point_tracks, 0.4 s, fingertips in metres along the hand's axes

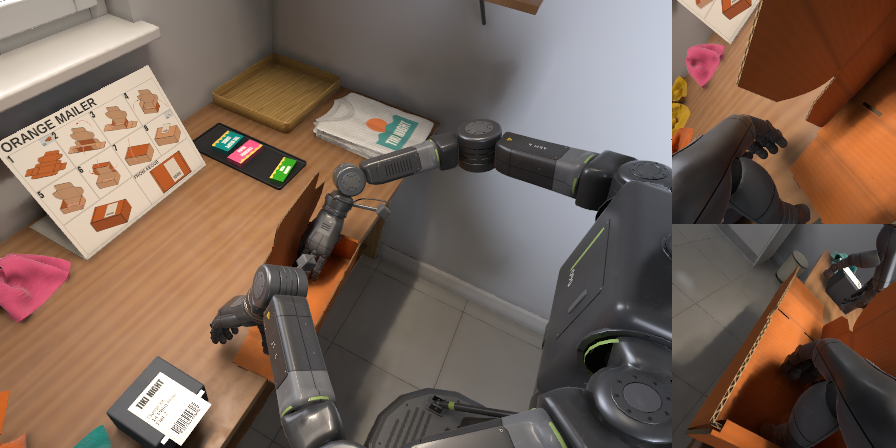R -38 97 1056, -19 65 74, -42 63 -66, 63, tips 15 9 124, 21 87 126, 4 86 125, -12 86 122, -27 84 111. L -169 225 851, 0 83 55, 85 29 -44, 71, tips 15 -4 124, 21 -90 125, 4 -90 125, -12 -90 122, -28 -92 108. Base. Camera 856, 10 -68 -73
0: (327.9, 231.8, 0.968)
1: (326.5, 251.7, 1.084)
2: (311.3, 275.1, 1.029)
3 thumb: (0.015, 0.009, 0.124)
4 index: (0.021, 0.087, 0.126)
5 middle: (0.004, 0.086, 0.125)
6 ring: (-0.012, 0.086, 0.122)
7 little: (-0.027, 0.084, 0.111)
10: (240.7, 292.4, 0.785)
11: (266.5, 347.8, 0.832)
12: (230.7, 329.0, 0.871)
13 thumb: (0.015, -0.004, 0.124)
14 index: (0.021, -0.090, 0.125)
15 middle: (0.004, -0.090, 0.125)
16 ring: (-0.012, -0.090, 0.122)
17 little: (-0.028, -0.092, 0.108)
base: (0.000, 0.000, 0.000)

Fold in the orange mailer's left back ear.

0: (327.8, 233.7, 0.971)
1: (326.8, 252.9, 1.087)
2: (311.6, 276.7, 1.033)
3 thumb: (0.015, 0.008, 0.124)
4 index: (0.021, 0.085, 0.126)
7 little: (-0.027, 0.085, 0.111)
10: (238.2, 294.1, 0.785)
11: (265.9, 347.3, 0.836)
12: (230.8, 328.1, 0.876)
14 index: (0.021, -0.089, 0.125)
